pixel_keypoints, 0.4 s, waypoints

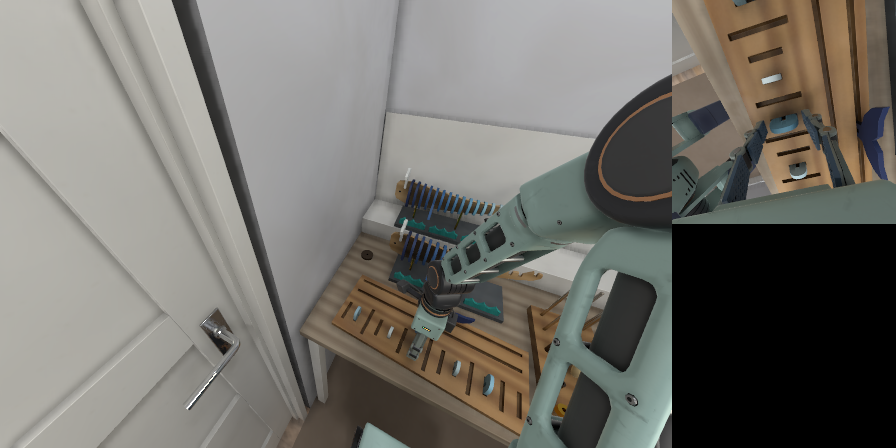R 219 317 633, 0 77 64, 52 -55 66, 63. Base. Camera 700, 0 -76 -64

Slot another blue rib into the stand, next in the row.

R590642512576691523582661500 B500500500
